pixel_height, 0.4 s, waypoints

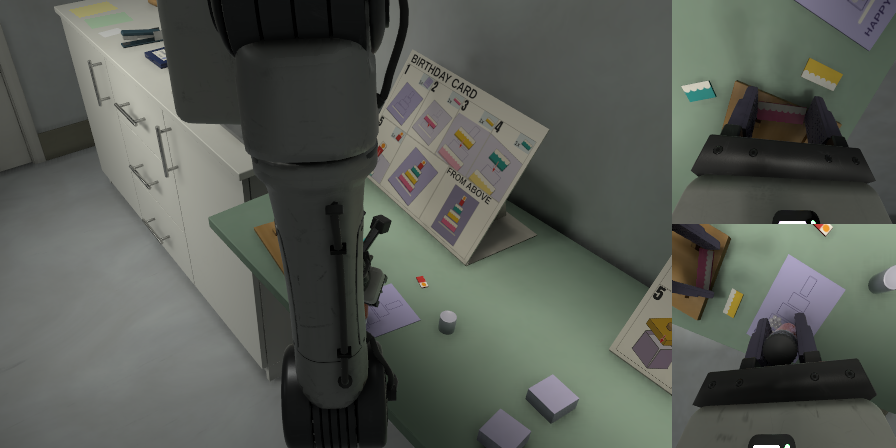R 46 749 770, 24 81 53, 91 0 -41, 28. L -12 799 917, 25 93 -28, -75 0 -67, 59. Base. Camera 825, 0 62 79, 100 0 0

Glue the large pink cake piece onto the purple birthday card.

R364288079499500500472 L328247047500498500494 B500500500
